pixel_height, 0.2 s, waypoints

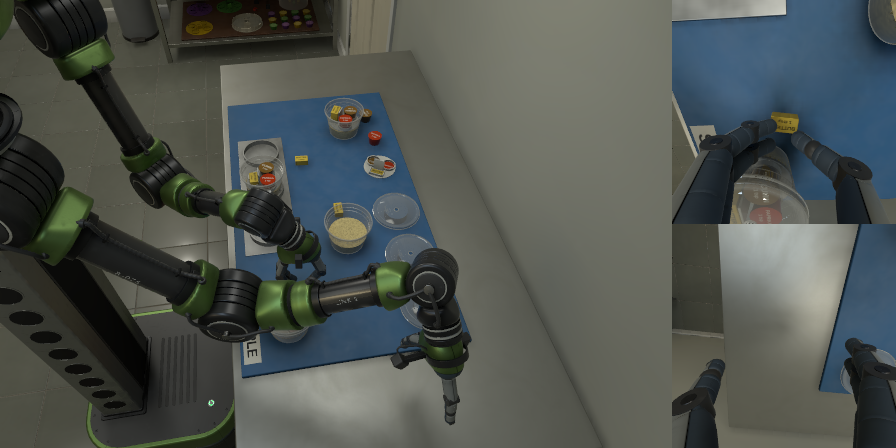R 183 837 324, 0 100 0, -36 0 93, 126, tips 0 -75 146, 12 74 147, -12 74 147. L -61 924 576, 0 100 -6, 100 0 4, 15, tips 0 17 145, 12 -16 147, -12 -16 147. Base. Camera 985, 1 78 63, 100 -2 0

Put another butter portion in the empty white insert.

Rt500500500i500500500m500500500 L300280058501502499524t500515500i500486500m500485500 B500500500
